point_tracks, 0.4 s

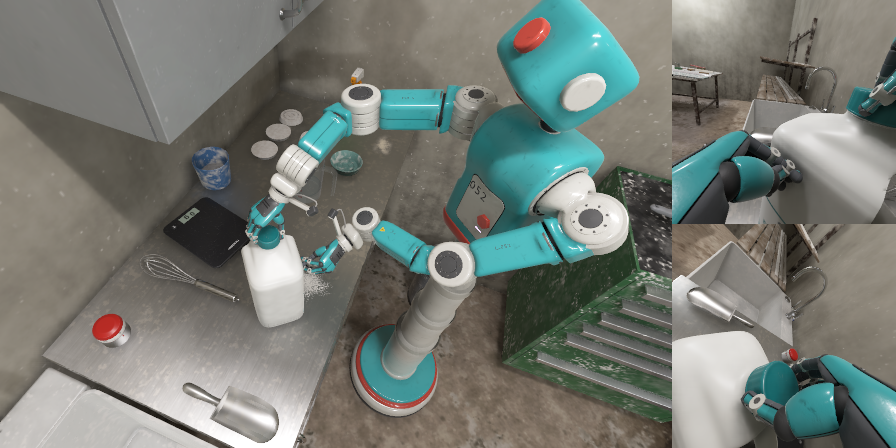R -139 22 718, -8 61 79, -80 43 -42, 33, tips 29 13 80, 11 59 82, 0 54 83, -9 44 80, -19 48 72. L -73 82 764, -91 17 37, 10 -78 62, 0, tips 8 -38 78, 13 -23 78, 2 -33 83, -8 -32 80, -18 -33 73. Camera 1748, 7 -61 -79
0: (262.1, 193.7, 0.624)
1: (278.4, 227.9, 0.729)
2: (255.5, 239.5, 0.707)
3: (0.029, 0.013, 0.080)
4: (0.011, 0.059, 0.082)
5: (0.000, 0.054, 0.083)
6: (-0.009, 0.044, 0.080)
7: (-0.019, 0.048, 0.072)
10: (353.1, 252.8, 0.720)
11: (302.4, 256.7, 0.770)
12: (300.9, 264.4, 0.758)
13: (0.008, -0.038, 0.078)
14: (0.013, -0.023, 0.078)
15: (0.002, -0.033, 0.083)
16: (-0.008, -0.032, 0.080)
17: (-0.018, -0.033, 0.073)

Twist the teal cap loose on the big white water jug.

0: (262.1, 194.2, 0.624)
1: (274.5, 228.4, 0.728)
2: (261.2, 239.4, 0.709)
3: (0.011, 0.048, 0.063)
4: (0.013, 0.023, 0.070)
5: (0.003, 0.035, 0.076)
6: (-0.008, 0.042, 0.080)
7: (-0.019, 0.047, 0.072)
10: (350.8, 254.1, 0.719)
11: (300.0, 258.0, 0.769)
12: (298.6, 265.8, 0.756)
13: (0.017, -0.068, 0.053)
14: (0.013, -0.011, 0.069)
15: (0.004, -0.021, 0.075)
17: (-0.018, -0.033, 0.072)
